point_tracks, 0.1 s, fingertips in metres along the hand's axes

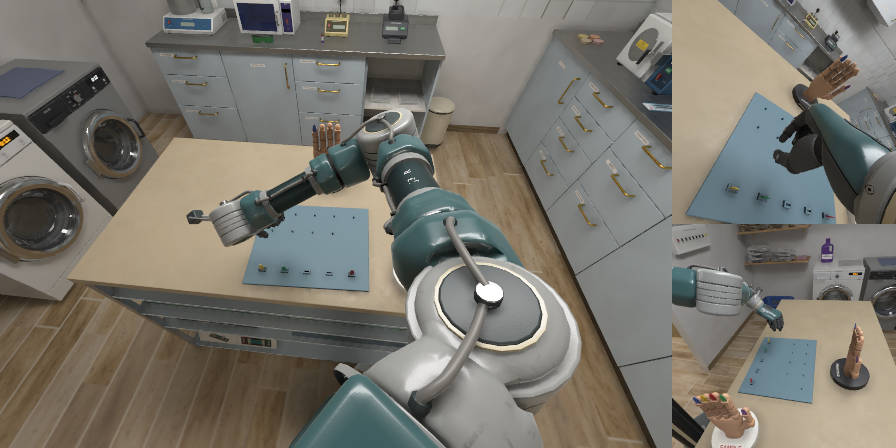R -189 15 732, 2 54 84, 15 -83 53, 4, tips 15 33 124, 16 61 125, 6 43 74, -10 40 66, -22 39 60. Base. Camera 717, 0 -60 -80
0: (253.5, 202.0, 0.631)
1: (264.3, 232.5, 0.726)
2: (266.9, 224.9, 0.739)
3 thumb: (0.015, 0.033, 0.124)
4 index: (0.016, 0.061, 0.125)
5 middle: (0.006, 0.043, 0.074)
6 ring: (-0.010, 0.040, 0.066)
7 little: (-0.022, 0.039, 0.060)
base: (0.000, 0.000, 0.000)

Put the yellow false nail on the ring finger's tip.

0: (245.9, 224.0, 0.627)
1: (257.8, 252.1, 0.721)
2: (260.5, 244.1, 0.734)
5 middle: (0.006, 0.044, 0.074)
6 ring: (-0.010, 0.040, 0.065)
7 little: (-0.021, 0.039, 0.060)
